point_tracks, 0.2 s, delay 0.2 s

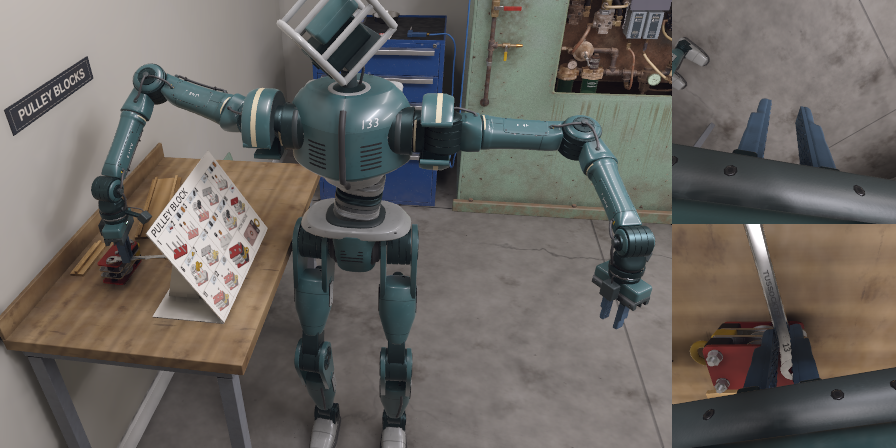R -562 86 1625, 4 83 56, 3 56 -83, 14. L 611 208 1340, 4 83 56, 46 48 -75, 26. Base. Camera 1042, -4 -83 -56
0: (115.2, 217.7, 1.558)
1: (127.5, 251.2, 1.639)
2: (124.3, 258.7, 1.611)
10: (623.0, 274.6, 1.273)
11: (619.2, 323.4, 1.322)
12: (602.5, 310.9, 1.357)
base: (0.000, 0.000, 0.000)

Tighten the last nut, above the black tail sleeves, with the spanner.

0: (112.1, 218.7, 1.554)
1: (124.2, 253.7, 1.630)
2: (121.9, 258.3, 1.613)
